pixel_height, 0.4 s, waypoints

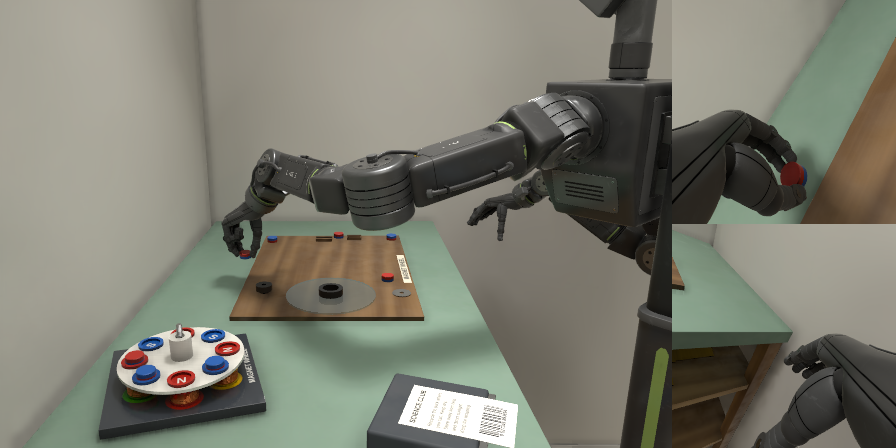R 387 417 1405, -35 93 -3, -58 -20 79, 81, tips 13 -10 103, 18 89 104, 3 90 105, -11 90 102, -24 88 86. L -188 363 1083, -1 100 0, 90 1 -45, 20, tips 13 -22 105, 20 -54 105, 5 -54 106, -8 -35 50, -18 -34 45. Base. Camera 430, 0 27 96, 100 1 0

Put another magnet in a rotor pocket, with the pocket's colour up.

R484228013500500500500 L225266077499471500484t500491498i499505500m500505498r500499499l500499499 B500500500
